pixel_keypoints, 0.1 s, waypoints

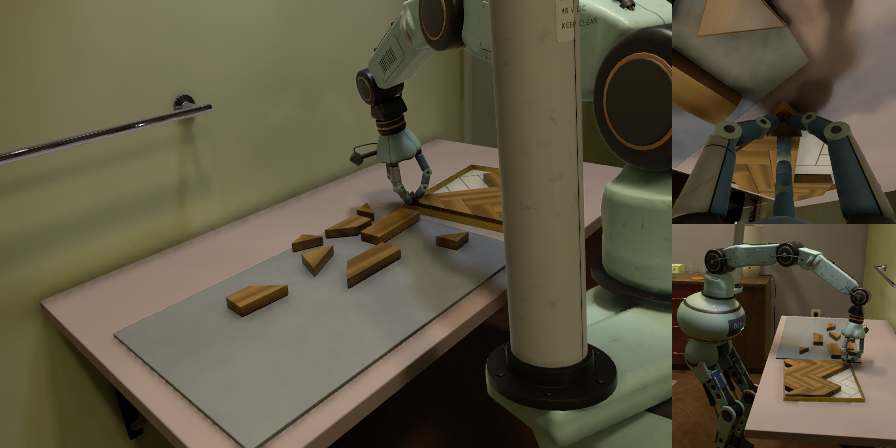R 161 -63 1213, 29 87 39, 42 -48 77, 16, tips 0 -15 146, 13 8 146, -15 9 146. Base. Camera 478, -9 -91 -40

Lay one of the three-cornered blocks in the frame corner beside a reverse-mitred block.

R559374497568459492576443503t500488500i510506500m490506500 B500501500
